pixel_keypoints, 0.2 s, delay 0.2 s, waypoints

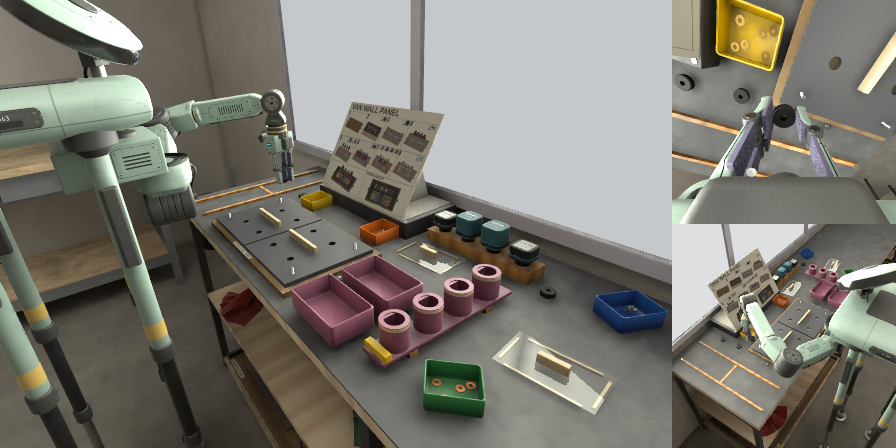R -175 -158 1346, 8 90 43, -60 39 -70, 28. Base. Camera 514, -7 -91 -42

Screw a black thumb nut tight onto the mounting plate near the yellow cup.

R438388491447438488440443492 B500500500
